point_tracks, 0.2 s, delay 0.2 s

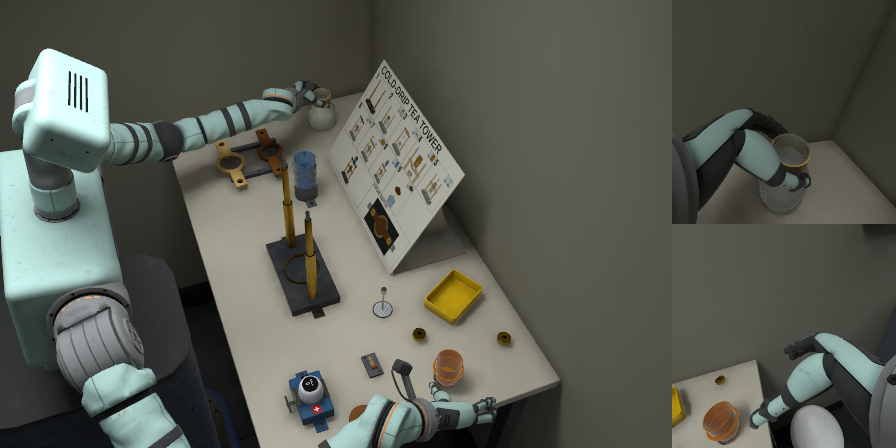R 212 288 1178, 26 -12 96, 94 24 -23, 81, tips 13 -10 103, 18 89 104, 3 90 105. L -41 -337 1858, 75 15 65, 39 69 -61, 57, tips 13 -4 105, 18 -74 106, 4 -73 105. Base. Camera 2012, -1 -67 -75
0: (453.7, 422.1, 1.063)
1: (431.7, 385.7, 1.189)
2: (490.7, 403.4, 1.166)
3: (0.013, -0.010, 0.103)
4: (0.018, 0.089, 0.104)
5: (0.003, 0.090, 0.105)
10: (283.6, 83.4, 1.781)
11: (325.1, 104.5, 1.835)
12: (314.2, 87.8, 1.882)
13: (0.013, -0.004, 0.105)
14: (0.018, -0.074, 0.106)
15: (0.004, -0.073, 0.105)
base: (0.000, 0.000, 0.000)

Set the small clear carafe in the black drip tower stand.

0: (453.5, 421.9, 1.063)
1: (431.5, 385.5, 1.189)
2: (490.5, 403.1, 1.166)
10: (284.1, 83.6, 1.782)
11: (324.7, 103.3, 1.840)
12: (315.6, 89.3, 1.879)
13: (0.013, -0.010, 0.105)
14: (0.018, -0.068, 0.106)
15: (0.004, -0.065, 0.105)
